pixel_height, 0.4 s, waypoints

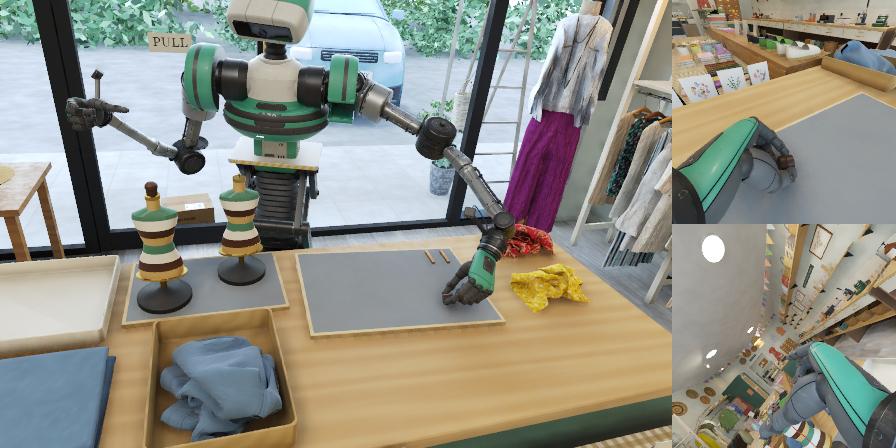R -528 321 1078, 79 -17 -58, -61 -22 -76, 72, tips 15 -12 123, 15 105 124, 6 44 75, -10 40 66, -22 39 59. L 319 665 895, -58 81 3, 5 0 100, 9, tips 16 -29 125, 16 -62 126, 6 -44 75, -10 -40 66, -21 -39 59. Base. Camera 697, 3 48 88, 100 -7 0

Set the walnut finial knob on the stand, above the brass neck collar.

R099107377500500500499t500500500i500500501m500500500r500500500l500500501 L447295032500500500491t500488496i501512496m500500497r500500497l500500498 B500500500
